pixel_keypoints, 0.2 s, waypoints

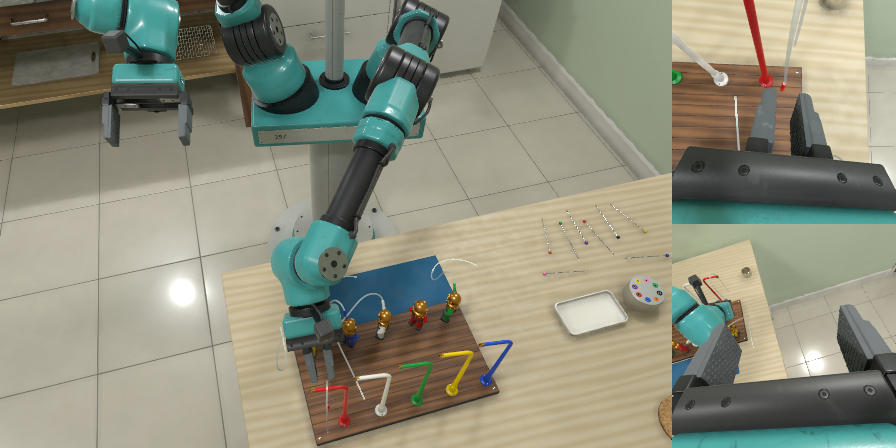R -281 -133 750, 5 98 -20, -100 3 -9, 94. L -24 247 846, 18 98 6, -98 18 -4, 17. Camera 935, 1 -61 -79

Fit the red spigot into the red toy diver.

R315257500 L476630503476736502498730501
